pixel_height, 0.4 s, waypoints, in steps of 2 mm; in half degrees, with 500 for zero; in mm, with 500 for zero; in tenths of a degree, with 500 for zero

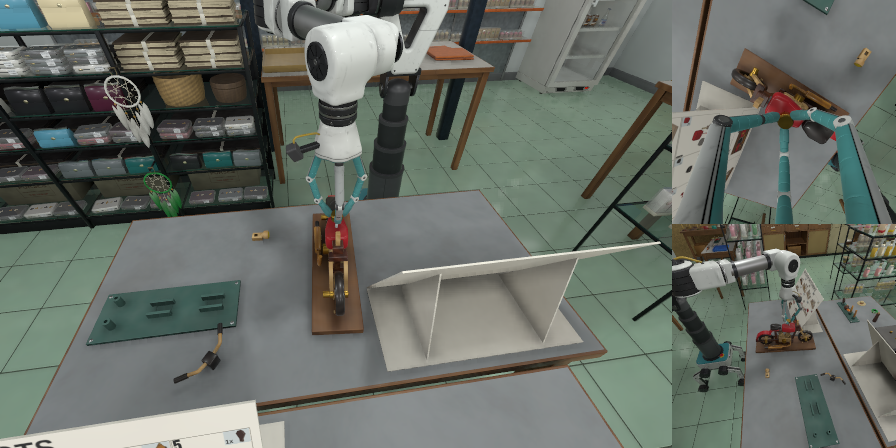R 4 410 453, 0 100 0, -6 0 100, 18, tips 0 -14 198, 15 9 199, -13 8 199. Base. Camera 1411, 0 69 72, 100 0 0

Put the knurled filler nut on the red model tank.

R336216497500500500485t500509497i483490493m517492494 B500500500
